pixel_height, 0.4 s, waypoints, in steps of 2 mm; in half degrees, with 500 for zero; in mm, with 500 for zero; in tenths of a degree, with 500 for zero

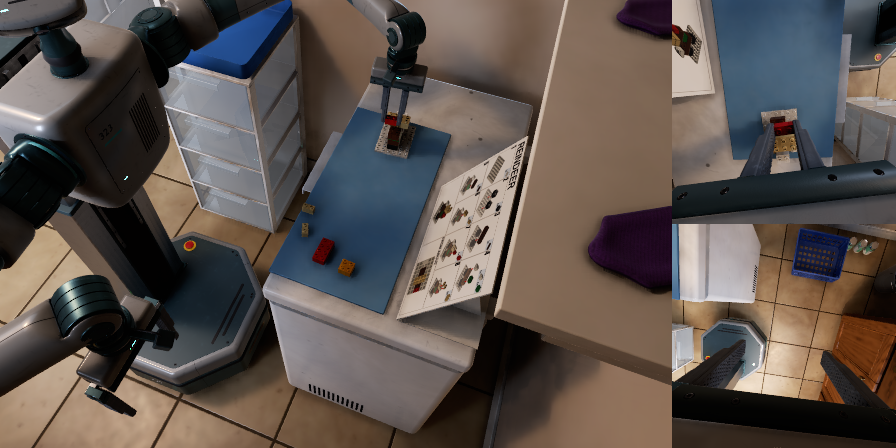R -307 844 252, 0 100 0, -34 0 -94, 128. L 160 926 946, -1 100 0, -97 -1 26, 30. Base. Camera 1927, 1 84 55, 100 -1 0

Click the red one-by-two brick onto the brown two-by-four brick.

R148369541500500500500 L395119496500504498490 B500500500
